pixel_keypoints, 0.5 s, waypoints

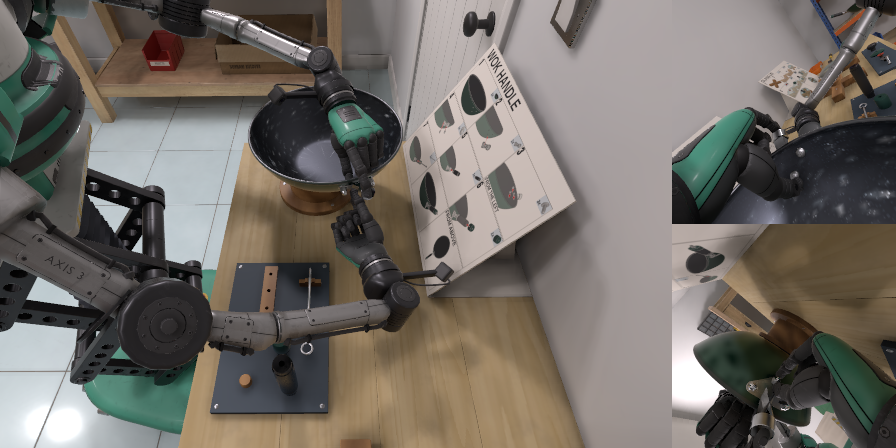R 34 -50 726, -28 -96 6, -18 11 98, 0, tips 14 36 125, 17 56 126, 7 44 72, -10 41 65, -21 40 59. L 37 -70 697, 19 90 39, -32 -31 89, 44, tips 15 -9 124, 15 -92 125, 6 -45 63, -10 -43 56, -22 -42 51. Base. Camera 646, -1 -62 -78

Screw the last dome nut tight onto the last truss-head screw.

R537552500520456497516459504t490499500i509500500m500500500r500500500l500500500 L507338502516436492525446511t502482499i501514501m500501500r500500500l501501500 B500500500
